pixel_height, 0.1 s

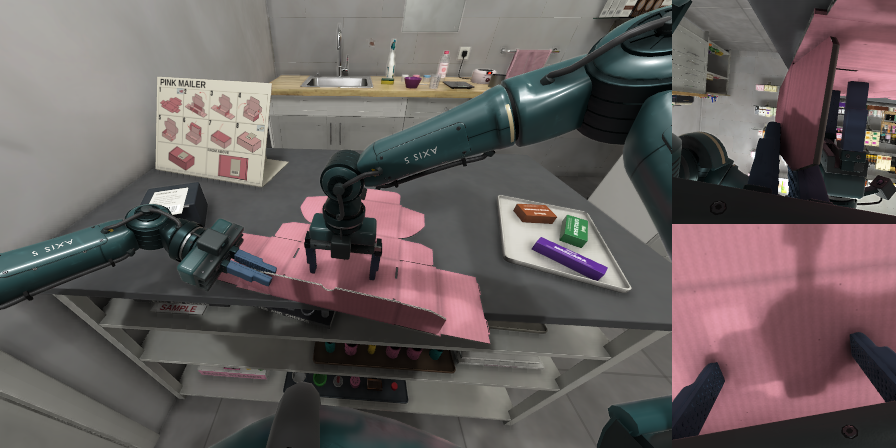R 13 379 326, 0 100 1, 99 0 -14, 109. L -118 331 272, 92 33 -22, 27 -13 95, 9. Camera 394, 0 63 78, 100 0 0

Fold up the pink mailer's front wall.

R342273003499500500501 L267271064487499509499
